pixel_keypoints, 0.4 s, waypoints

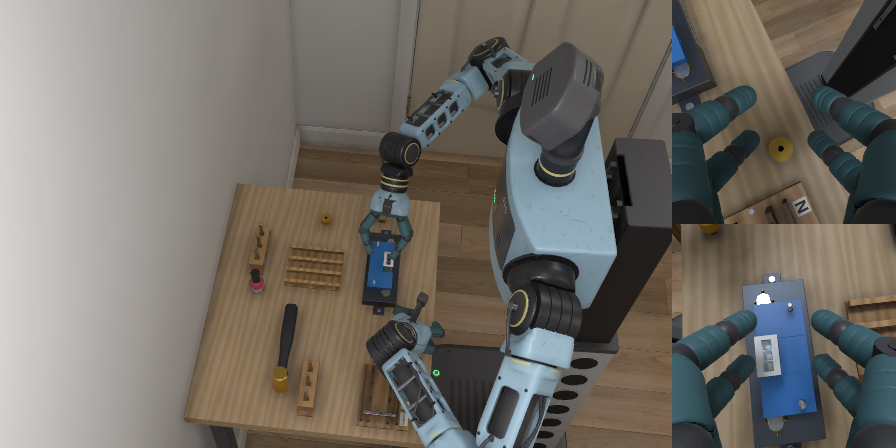R 101 54 1795, -15 95 27, -97 -19 12, 36, tips 19 -26 131, 19 26 131, -19 30 131, -19 -30 131. L 172 212 1700, 34 -2 94, 85 43 -29, 36, tips 19 26 131, 19 -26 131, -19 -26 131, -19 26 131. Base. Camera 1606, 0 -57 -82

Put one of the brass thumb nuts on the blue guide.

R520408521507487524488467532t500500500i500501500m500500500r500500500 L566670501595668501568646502t500500500i500500500m500499500r500501500 B500500500
